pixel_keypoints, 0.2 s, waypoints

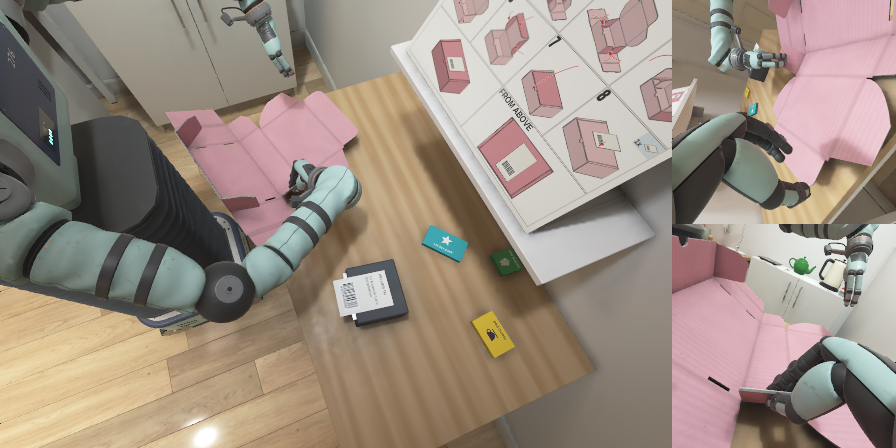R -106 -97 804, -43 35 83, -27 -93 25, 0, tips 11 29 103, 18 37 104, 3 47 103. L -134 -415 856, 34 23 91, -36 -86 36, 34, tips 12 -15 104, 18 -62 105, 4 -62 105. Base. Camera 1506, 1 -39 -92

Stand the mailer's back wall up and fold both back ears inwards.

R477398496464442502462431502t506522490i497483490m501496498 L417198500440243498445261502t500500500i500500500m500500500 B500500500
